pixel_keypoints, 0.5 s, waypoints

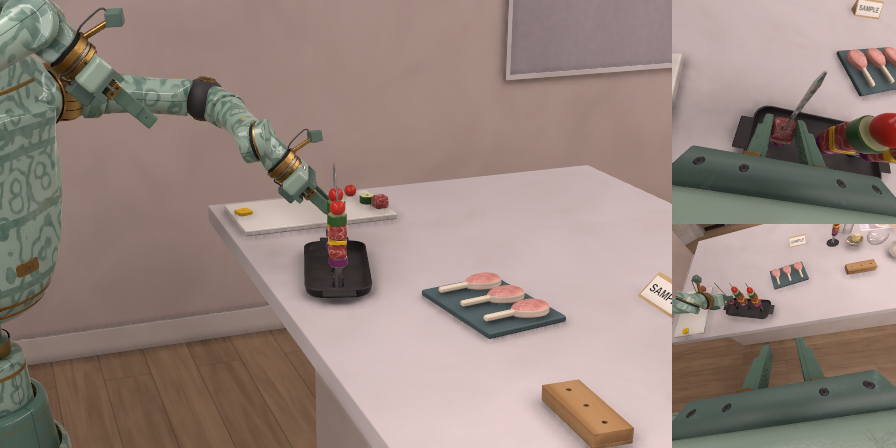R -290 -163 1588, 66 58 48, 38 28 -88, 34. L -2 -24 2085, 72 65 24, 3 32 -95, 31. Base. Camera 734, -1 -95 -32

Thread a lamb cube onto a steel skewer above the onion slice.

R247261500 L454421500498487499498474501
